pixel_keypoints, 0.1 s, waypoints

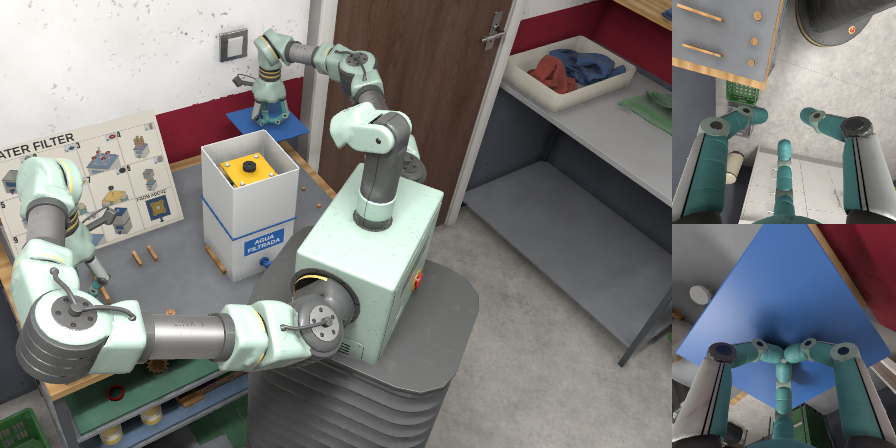R -195 -289 1868, -11 72 68, 65 -47 60, 2, tips 0 -9 132, 8 5 132, -8 4 132. L -454 112 1141, -11 73 68, 98 19 -4, 43, tips 0 30 146, 25 -15 146, -26 -14 146. Base. Camera 2065, 11 -72 -68

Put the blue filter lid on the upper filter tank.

R434248464430308467434305464t500505497i493496495m507496495 L228522500258601500221590500t500500500i500500500m500500500 B500500500
